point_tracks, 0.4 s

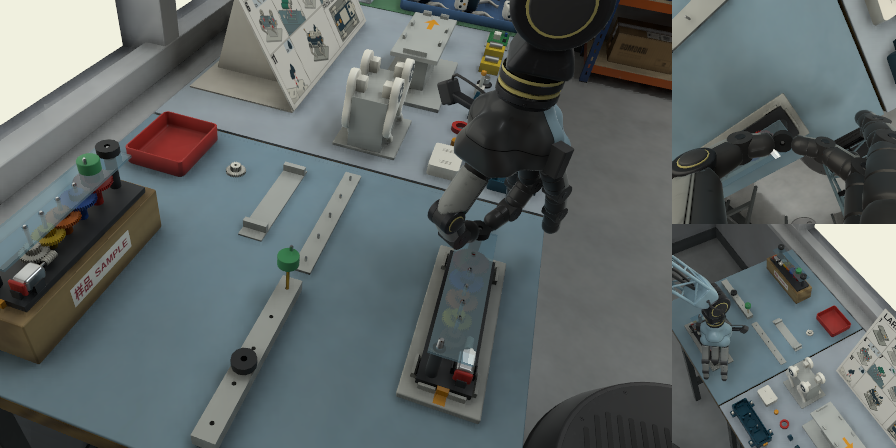R 167 8 670, -8 75 66, 82 -33 47, 18, tips 0 -23 157, 30 95 176, 0 18 159, -30 94 176. Camera 502, 8 -75 -66
0: (508.1, 143.2, 0.591)
1: (467.4, 235.3, 0.661)
2: (490.5, 224.4, 0.679)
3: (0.000, -0.023, 0.157)
4: (0.030, 0.095, 0.176)
5: (0.000, 0.018, 0.159)
6: (-0.030, 0.094, 0.176)

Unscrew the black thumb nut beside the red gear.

0: (506.3, 142.9, 0.591)
1: (477.7, 236.3, 0.662)
2: (477.3, 222.9, 0.679)
3: (0.000, -0.017, 0.154)
4: (0.030, 0.094, 0.176)
5: (0.000, 0.008, 0.154)
